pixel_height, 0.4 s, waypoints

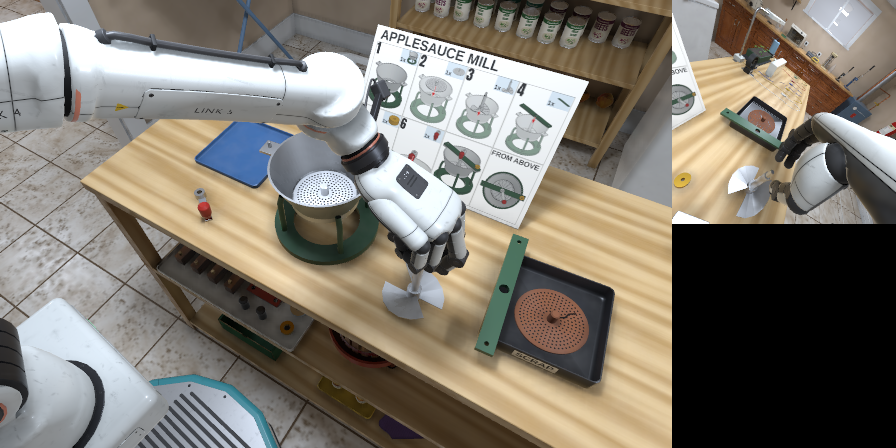R 114 573 385, 5 100 -3, 85 -5 -53, 32, tips 21 40 176, 33 93 178, 9 93 178, -14 57 94, -31 55 84. Base. Camera 729, -3 79 61, 100 3 0

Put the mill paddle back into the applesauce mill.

R416274072500497500501t500500500i500501500m500500500r500500500l501500500 B500500500
